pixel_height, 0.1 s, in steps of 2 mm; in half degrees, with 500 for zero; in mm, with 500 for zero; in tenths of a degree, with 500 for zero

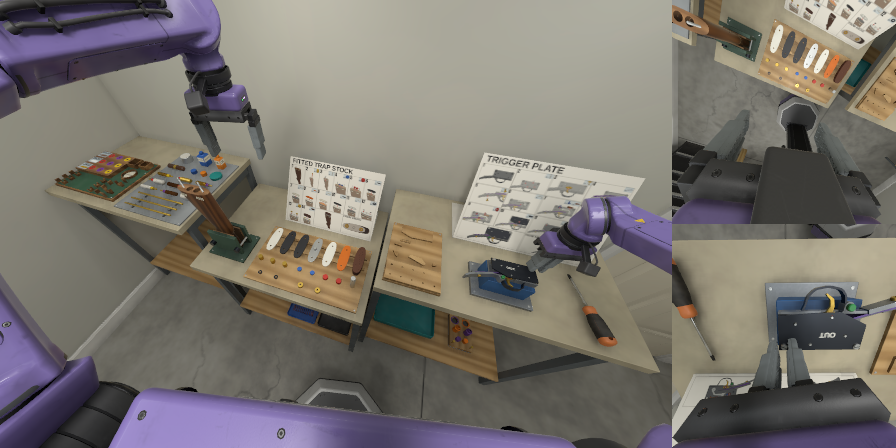R 563 559 316, 0 100 0, -99 0 14, 14. L -215 273 440, 0 100 0, 100 0 -9, 94. Base. Camera 1529, 0 77 64, 100 0 0

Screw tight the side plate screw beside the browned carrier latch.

R546259505500500500500 L236149628500500500500 B500500500
